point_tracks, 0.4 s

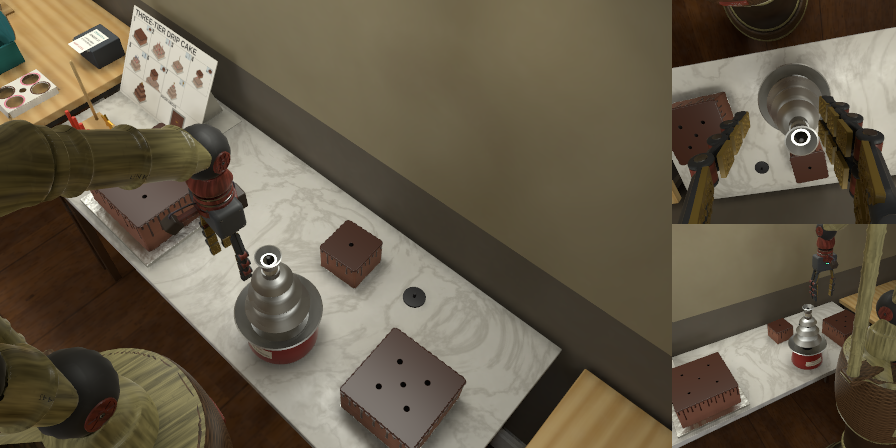R -190 60 1084, 2 60 80, -63 -62 48, 72. Base. Camera 1356, -2 -60 -80
0: (219.9, 216.3, 0.988)
1: (245.3, 272.4, 1.063)
2: (218.2, 240.1, 1.106)
base: (0.000, 0.000, 0.000)

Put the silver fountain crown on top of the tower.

0: (218.1, 217.2, 0.985)
1: (243.7, 273.4, 1.060)
2: (216.6, 240.9, 1.103)
